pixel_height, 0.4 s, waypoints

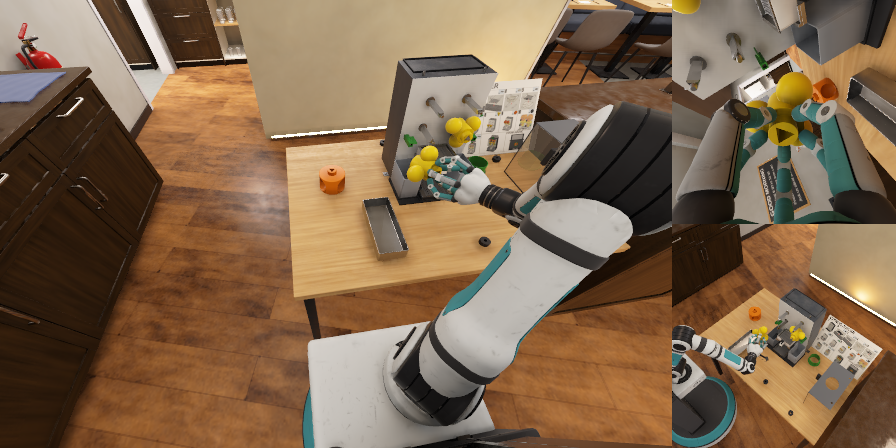R 304 498 590, -60 19 78, -77 13 -62, 40, tips 0 -28 146, 28 -9 147, 17 22 147, -16 23 147, -28 -10 147. Base. Head -9 52. Camera 724, 0 78 62, 100 0 0

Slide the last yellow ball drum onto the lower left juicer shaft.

R447171233494535544485t500523487i466511477m479472477r520471477l534512477
